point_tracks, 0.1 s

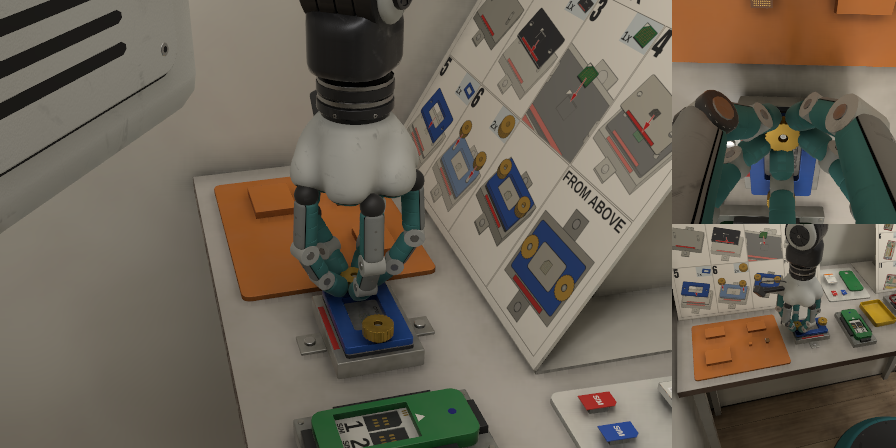R 16 41 701, 1 87 50, 78 31 -55, 19, tips 0 -17 145, 16 -6 146, 13 11 146, -12 13 146, -18 -3 146. Camera 427, -1 -87 -50
0: (354.2, 143.5, 0.641)
1: (336.4, 263.7, 0.711)
2: (372.0, 278.9, 0.690)
3: (0.000, -0.017, 0.145)
4: (0.016, -0.006, 0.146)
5: (0.013, 0.011, 0.146)
6: (-0.012, 0.013, 0.146)
7: (-0.018, -0.003, 0.146)

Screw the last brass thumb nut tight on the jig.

0: (353.5, 143.4, 0.640)
1: (343.8, 266.1, 0.708)
2: (363.2, 276.6, 0.693)
3: (0.000, 0.000, 0.134)
4: (-0.006, 0.007, 0.130)
5: (-0.014, -0.002, 0.128)
6: (0.002, -0.011, 0.128)
7: (0.012, -0.005, 0.127)
